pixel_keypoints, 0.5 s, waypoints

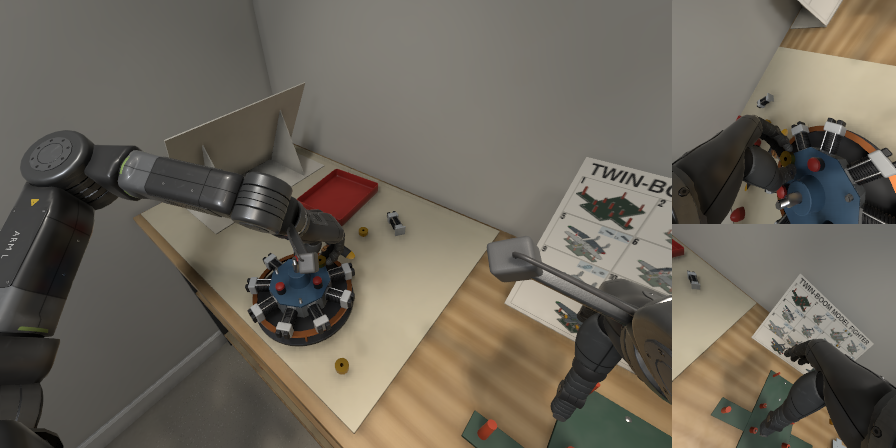R 246 135 304, 8 73 68, 67 -54 51, 96, tips 15 -12 123, 21 106 124, 4 106 125, -13 107 122, -28 104 102. L -31 72 602, -13 64 76, -84 34 -43, 17, tips 15 -30 124, 23 -62 125, 6 -63 125, -10 -40 60, -21 -40 54. Base. Camera 1398, -8 -73 -68

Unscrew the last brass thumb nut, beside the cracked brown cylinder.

R818594499 L492480534485557501483545503t501490497i499505499m501506498r500499497l500498497 B500500500
